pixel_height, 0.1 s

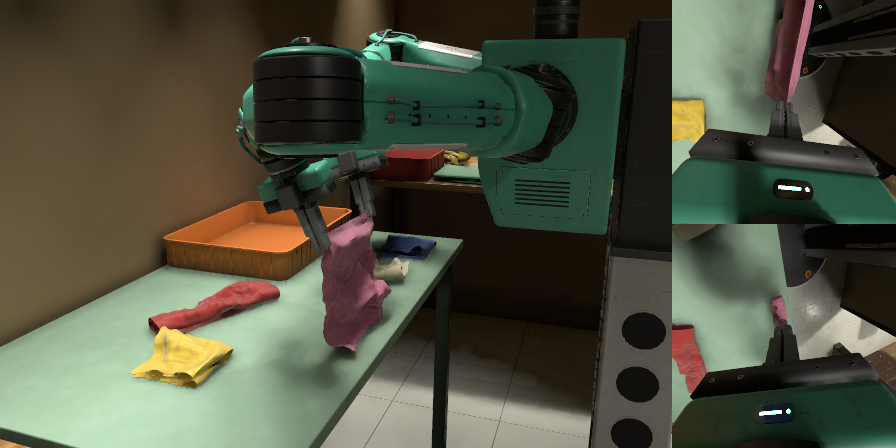R 57 294 1204, 23 93 -29, 88 -33 -35, 2. L -26 293 997, 36 93 4, 88 -33 -35, 2. Base. Camera 489, 0 26 97, 100 1 0

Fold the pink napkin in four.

R358221172500499497502 L310254173497501499502 B500500500
